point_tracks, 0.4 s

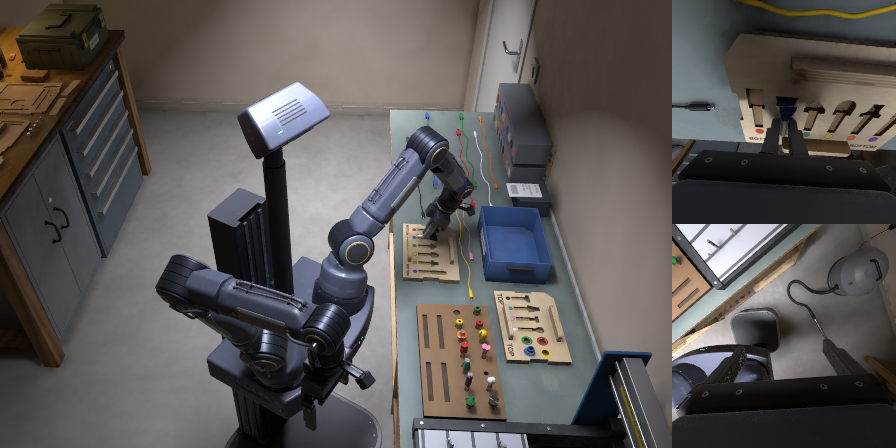R -16 350 1219, 0 75 66, -52 56 -64, 110. L 304 32 2065, -37 68 64, -9 66 -75, 11. Base. Camera 1426, 0 -75 -66
0: (326.1, 363.3, 1.140)
1: (343.6, 375.9, 1.261)
2: (308.6, 424.9, 1.178)
10: (442.8, 207.7, 1.988)
11: (425.7, 235.5, 2.053)
12: (425.4, 229.3, 2.076)
base: (0.000, 0.000, 0.000)

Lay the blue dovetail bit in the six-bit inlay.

0: (326.1, 363.2, 1.140)
1: (343.6, 375.8, 1.261)
2: (308.7, 424.8, 1.178)
10: (444.5, 209.0, 1.990)
11: (427.3, 236.4, 2.056)
12: (427.1, 230.9, 2.077)
